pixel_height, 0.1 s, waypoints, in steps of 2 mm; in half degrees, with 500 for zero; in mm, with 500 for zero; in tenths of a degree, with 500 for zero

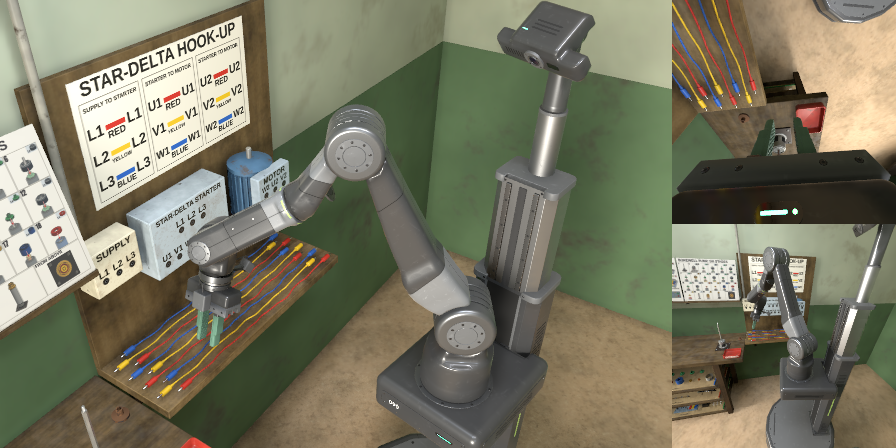R -265 978 994, -17 95 -27, 82 -1 -57, 26. Base. Camera 1903, 0 57 82, 100 0 0

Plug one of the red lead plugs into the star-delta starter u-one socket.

R197342440501501500500 B500500500
